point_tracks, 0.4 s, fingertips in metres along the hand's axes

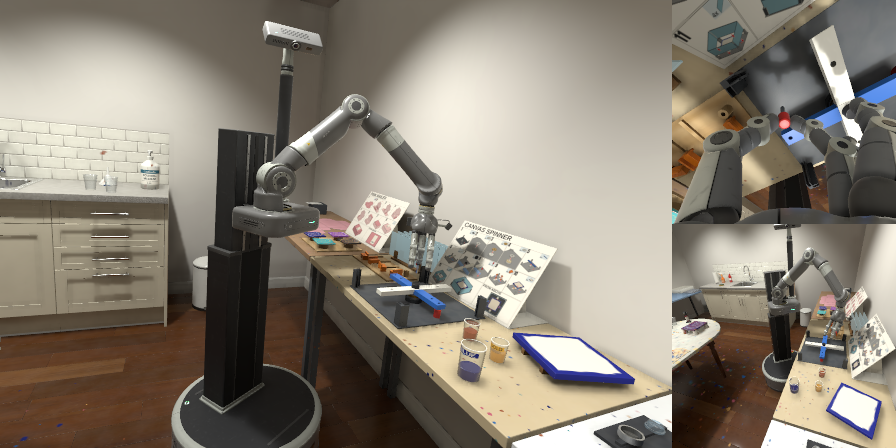R 318 132 1444, -11 98 16, -18 14 -97, 12, tips 0 -19 175, 30 94 176, 0 17 177, -30 99 175. Base. Camera 516, 10 -97 -20
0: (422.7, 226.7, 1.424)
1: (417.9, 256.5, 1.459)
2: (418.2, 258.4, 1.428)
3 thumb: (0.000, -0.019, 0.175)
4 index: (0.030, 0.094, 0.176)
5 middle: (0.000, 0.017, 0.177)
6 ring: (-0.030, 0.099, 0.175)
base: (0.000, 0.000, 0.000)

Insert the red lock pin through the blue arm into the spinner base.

0: (433.1, 232.8, 1.313)
1: (428.2, 265.4, 1.341)
2: (426.5, 266.4, 1.324)
3 thumb: (0.000, -0.010, 0.172)
5 middle: (0.000, 0.004, 0.172)
